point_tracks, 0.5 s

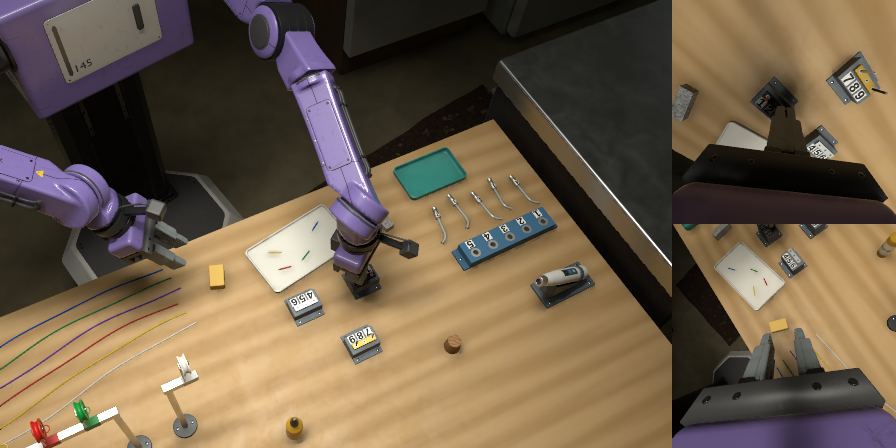R -269 47 1192, 53 42 73, 4 85 -52, 30. L 39 93 1286, 1 54 84, -46 75 -48, 2. Camera 1199, 5 -52 -86
0: (121.2, 220.8, 1.104)
1: (176.2, 237.9, 1.206)
2: (173.9, 264.1, 1.179)
10: (357.4, 239.3, 1.186)
11: (353.7, 278.7, 1.281)
12: (359.0, 269.4, 1.292)

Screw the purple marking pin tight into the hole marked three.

0: (121.2, 220.6, 1.104)
1: (176.3, 237.7, 1.206)
2: (174.0, 264.0, 1.179)
10: (362.5, 236.8, 1.189)
11: (350.9, 272.9, 1.287)
12: (362.0, 274.3, 1.287)
